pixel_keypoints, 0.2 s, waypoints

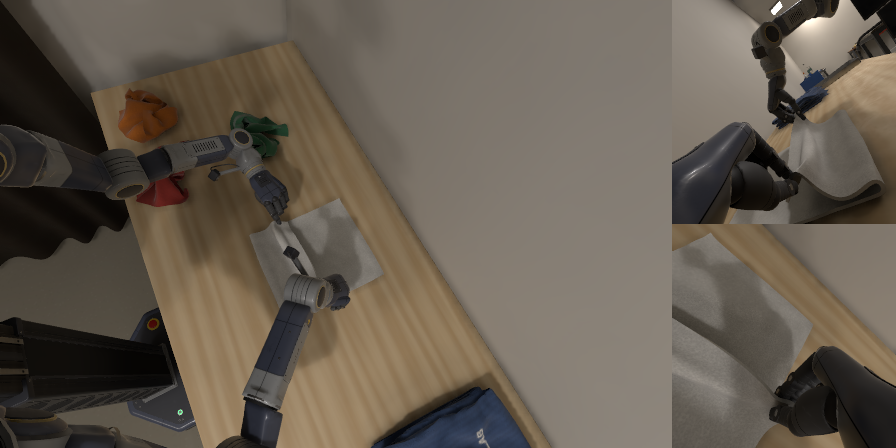R -34 189 886, -29 49 82, 82 -31 48, 0, tips 15 37 126, 22 50 126, 3 51 126, -12 47 121, -28 49 109. L -169 -14 965, 28 78 56, -54 -36 76, 0, tips 16 -39 125, 16 -54 126, 7 -45 63, -10 -43 56, -22 -42 51. Base. Camera 950, 10 -40 -91

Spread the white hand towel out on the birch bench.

R505580529487606522493603523t501517494i499492497m501496498r500500500l500500500 L428441525443491521446494521t500485495i503516494 B500500500
